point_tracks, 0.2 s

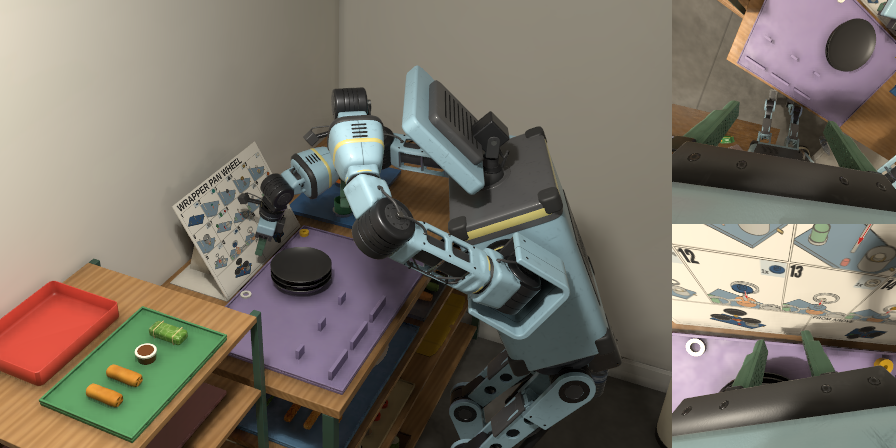R -212 60 2307, -27 71 65, 12 -64 76, 45. L 27 -80 1850, -1 84 54, 10 -54 84, 110. Base. Camera 2193, 0 -84 -54
0: (269.2, 213.4, 2.229)
1: (257.9, 251.7, 2.282)
2: (262.4, 236.5, 2.332)
10: (347.7, 140.2, 1.785)
11: (349.4, 173.7, 1.905)
12: (344.1, 202.3, 1.796)
base: (0.000, 0.000, 0.000)

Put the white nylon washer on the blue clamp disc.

0: (265.6, 227.1, 2.191)
1: (250.0, 264.2, 2.243)
2: (257.5, 249.5, 2.293)
10: (347.6, 140.6, 1.785)
11: (349.3, 174.1, 1.905)
12: (344.0, 202.7, 1.796)
